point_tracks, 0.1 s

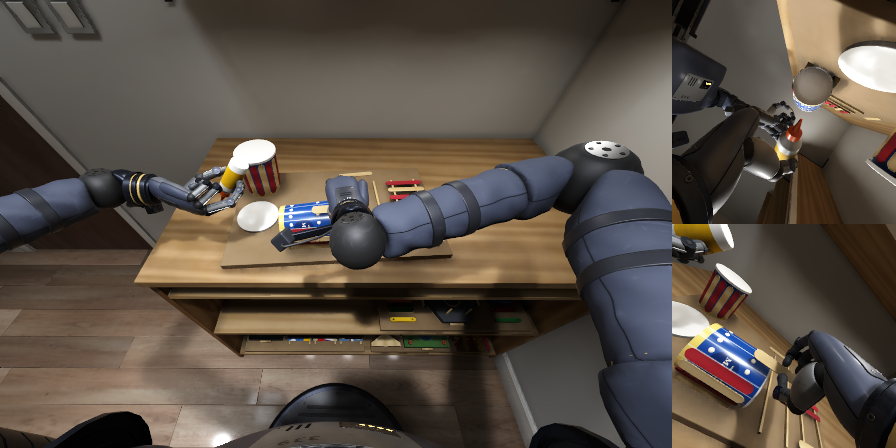R 5 -33 530, 2 23 97, -12 -97 23, 5, tips 18 33 106, 18 60 108, 6 45 62, -10 42 56, -22 41 51. L -216 -92 511, 77 -57 29, -63 -76 15, 29, tips 15 -23 125, 24 -67 125, 6 -69 126, -10 -43 55, -22 -42 50. Base. Head 1 50. Camera 525, 0 -64 -77
0: (336.0, 186.9, 0.413)
1: (337.9, 213.2, 0.527)
2: (336.5, 202.1, 0.533)
3: (0.018, 0.033, 0.106)
4: (0.018, 0.060, 0.108)
5: (0.006, 0.045, 0.062)
6: (-0.010, 0.042, 0.056)
7: (-0.022, 0.041, 0.051)
10: (176.0, 210.7, 0.477)
11: (224.4, 169.7, 0.515)
12: (237.9, 187.3, 0.508)
13: (0.015, -0.023, 0.125)
14: (0.024, -0.067, 0.125)
15: (0.006, -0.069, 0.126)
16: (-0.010, -0.043, 0.055)
17: (-0.022, -0.042, 0.050)
base: (0.000, 0.000, 0.000)
head: (0.022, 0.873)

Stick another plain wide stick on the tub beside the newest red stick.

0: (306.4, 207.1, 0.408)
1: (315.5, 221.9, 0.526)
2: (314.4, 212.7, 0.529)
3: (0.018, 0.037, 0.104)
4: (0.019, 0.055, 0.106)
5: (0.006, 0.045, 0.063)
7: (-0.021, 0.041, 0.051)
10: (175.8, 210.8, 0.477)
11: (226.3, 172.4, 0.514)
12: (235.7, 184.6, 0.509)
13: (0.016, -0.033, 0.123)
14: (0.023, -0.062, 0.124)
15: (0.006, -0.064, 0.125)
head: (0.020, 0.872)
